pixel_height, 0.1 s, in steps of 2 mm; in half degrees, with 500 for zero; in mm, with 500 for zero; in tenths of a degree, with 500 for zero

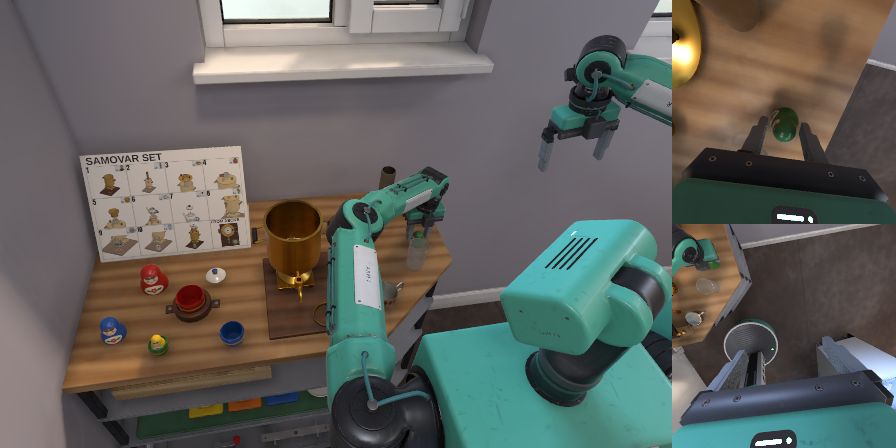R 517 517 734, 18 98 -1, 97 -18 17, 110. L 301 953 919, 0 100 0, 97 0 23, 47. Base. Camera 1786, 4 71 71, 100 -5 0

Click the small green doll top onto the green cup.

R570158635500500500500 L417234417501500500460 B500500500
